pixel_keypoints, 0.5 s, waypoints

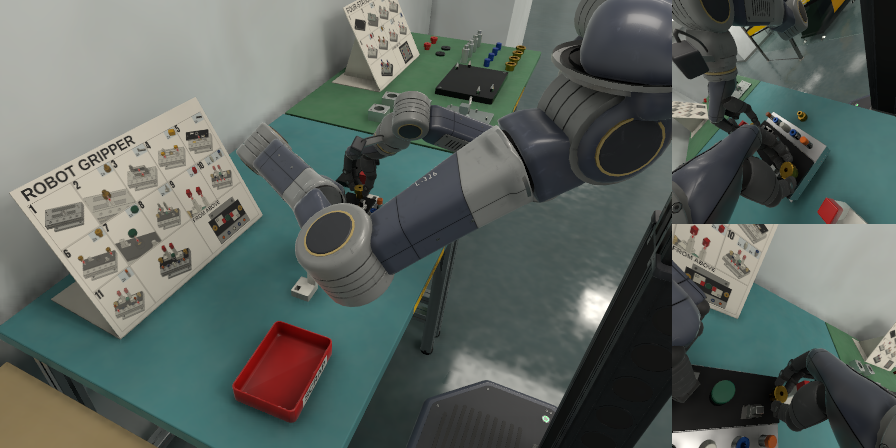R 53 -80 1076, 0 79 61, -61 -49 62, 17, tips 15 31 124, 24 63 125, 6 62 124, -10 42 56, -22 41 51. L -20 7 962, 0 79 61, -75 41 -53, 17, tips 14 -31 124, 24 -63 125, 6 -63 125, -10 -41 57, -22 -42 52. Base. Camera 701, 1 -79 -62

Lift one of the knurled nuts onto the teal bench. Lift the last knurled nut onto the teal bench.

R526370500529442511519442489t501514496i498492498m500497499r499501499l500500500 L489426500491510501489499499t502486496i499506498m500506498r500499499l500500500 B500500500
